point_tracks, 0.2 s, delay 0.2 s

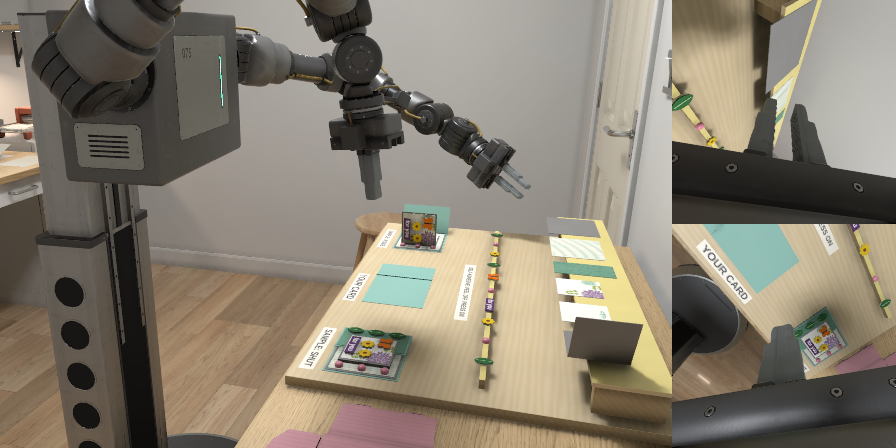R 60 -53 996, 14 95 27, 78 6 -62, 0. L 413 -77 1376, 58 64 -51, 47 -77 -43, 16. Base. Camera 474, 0 -95 -30
0: (362.7, 116.2, 0.964)
1: (367.2, 190.2, 1.003)
2: (377.4, 190.6, 0.990)
10: (482.5, 156.8, 1.437)
11: (524.9, 181.8, 1.368)
12: (515.1, 194.7, 1.384)
base: (0.000, 0.000, 0.000)

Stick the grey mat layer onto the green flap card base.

0: (348.9, 149.2, 0.947)
1: (366.2, 221.2, 0.986)
2: (369.4, 223.6, 0.967)
10: (482.3, 159.9, 1.439)
11: (526.0, 182.6, 1.369)
12: (516.7, 196.0, 1.383)
